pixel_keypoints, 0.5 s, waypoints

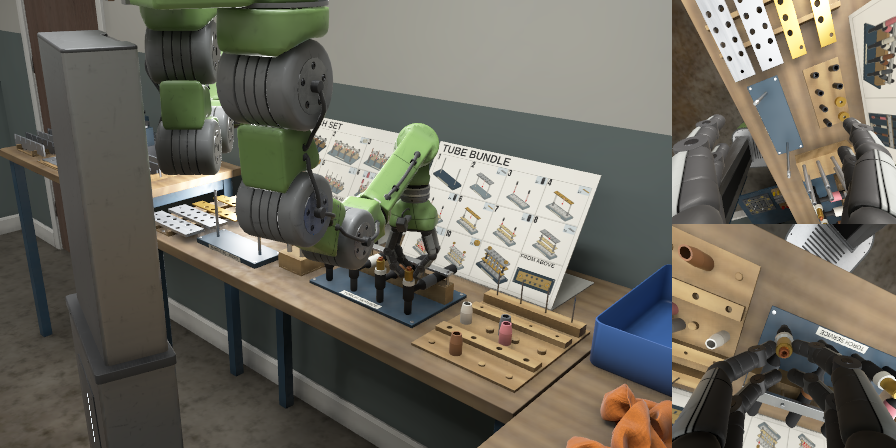R 154 90 1381, 1 94 35, -93 -12 34, 14, tips 18 -14 147, 18 16 147, -18 11 145, -18 -11 145. L -255 -159 1717, 0 93 36, 92 -14 37, 126, tips 18 74 147, 18 -74 147, -18 -74 147, -18 74 147. Base. Camera 1529, 0 -93 -35

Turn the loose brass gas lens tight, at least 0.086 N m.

R583487488581573486580567491t501506498i499493497m500498499r500502499 L396334500 B500500500
